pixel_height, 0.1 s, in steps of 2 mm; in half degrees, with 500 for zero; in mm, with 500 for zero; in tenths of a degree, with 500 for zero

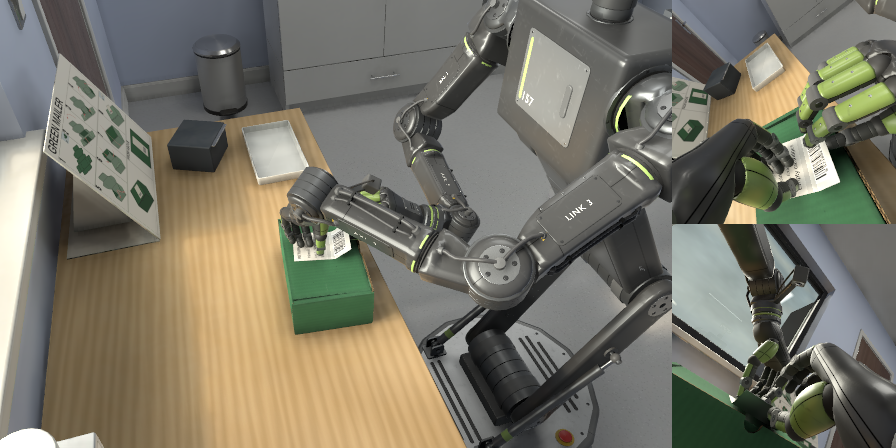R 18 720 801, -94 34 -9, -34 -94 -5, 26, tips 15 26 124, 21 67 125, 4 67 125, -12 68 122, -27 70 109. L -44 741 778, 8 100 -4, 31 -6 -95, 13, tips 15 -32 125, 21 -61 125, 4 -60 125, -13 -62 121, -27 -64 110. Base. Camera 1641, -1 66 75, 100 1 0

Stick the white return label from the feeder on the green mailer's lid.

R352226461499499499501t500499500i500500500m500500500r500500500l500499500 L317246448499500499502t500500500i500500500m500496503l500500500 B500500500
